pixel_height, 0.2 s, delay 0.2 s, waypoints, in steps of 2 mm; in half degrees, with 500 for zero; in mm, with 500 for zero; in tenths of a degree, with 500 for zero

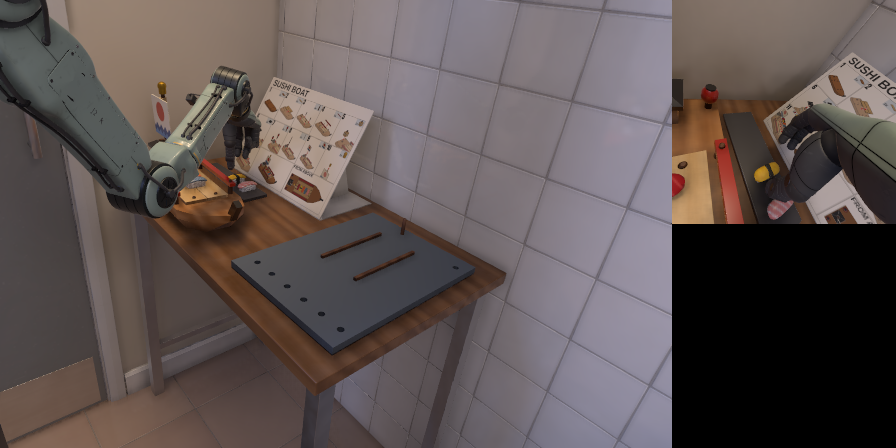R -230 446 1199, -6 100 6, 17 -5 98, 63, tips 19 15 149, 31 97 150, 8 98 150, -13 49 79. Base. Camera 1372, 5 46 89, 100 -10 0

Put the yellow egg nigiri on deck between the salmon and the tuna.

R235156464501533502501t500500500i500500500m500499500r500500500 B500500500
